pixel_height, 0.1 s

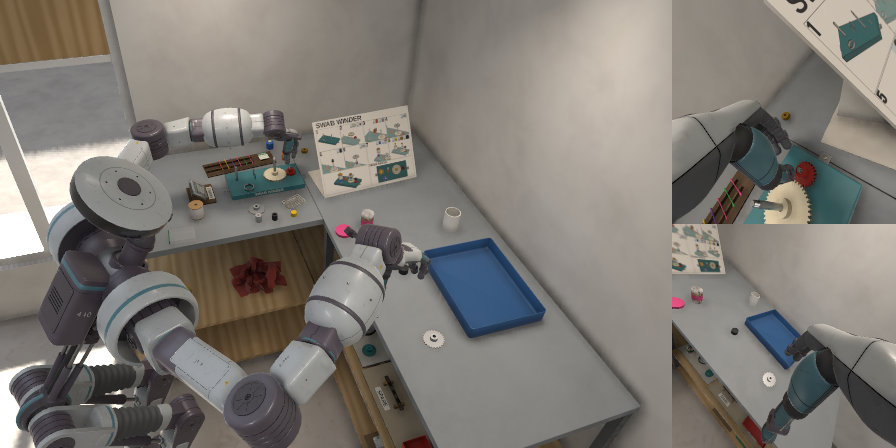R 208 1073 1002, 0 100 0, 78 0 63, 119, tips 21 -14 152, 30 130 154, 6 130 155. L -139 1298 1894, 0 100 2, -22 2 -97, 27, tips 21 -35 153, 33 -81 154, 9 -82 154. Base. Camera 1387, 3 66 75, 100 -4 0

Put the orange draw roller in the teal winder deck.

R397281315500500500500 L286148091499514500501t500500500i500500500m500499500 B500500500
